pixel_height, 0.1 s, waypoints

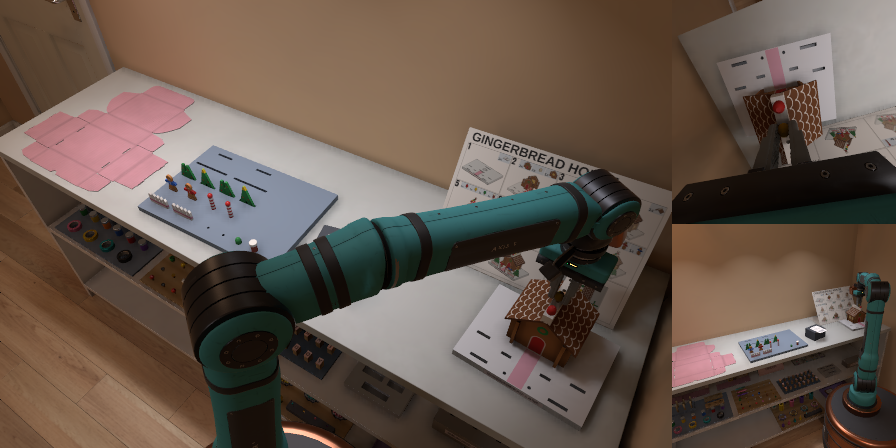R 368 783 564, 0 100 0, -78 0 62, 14. Camera 959, -3 72 69, 100 5 0

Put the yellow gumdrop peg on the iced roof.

R559296167500500500486
